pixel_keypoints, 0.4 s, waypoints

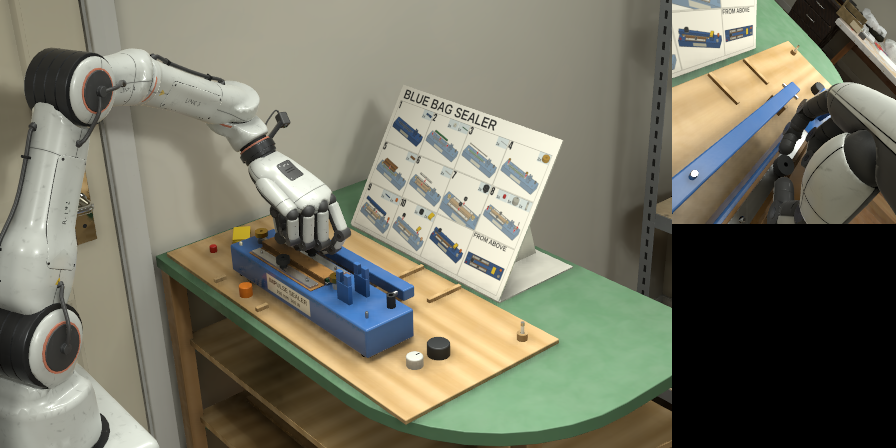R -46 52 1892, 7 90 43, 79 22 -57, 14, tips 19 42 155, 31 91 157, 9 63 99, -14 58 88, -31 58 79. Base. Camera 960, -5 -90 -44

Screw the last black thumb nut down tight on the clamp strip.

R468451500469540498478545502t491513499i508488498m500500499r500500499l500500500 B500500500
